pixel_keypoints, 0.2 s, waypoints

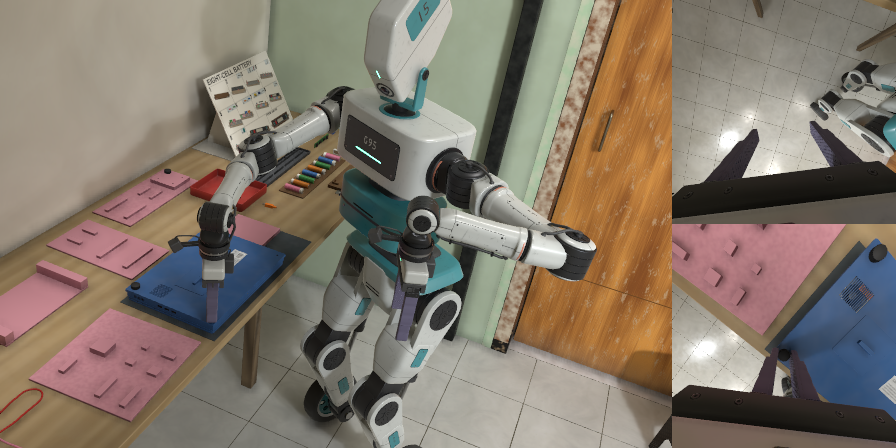R -290 207 1631, -12 86 50, -14 -52 84, 21. L 136 202 1491, -13 85 52, -1 -52 85, 94. Base. Camera 1094, 12 -85 -51

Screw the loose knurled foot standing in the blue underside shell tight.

R377568500373636504378625497 L572571500 B500500500
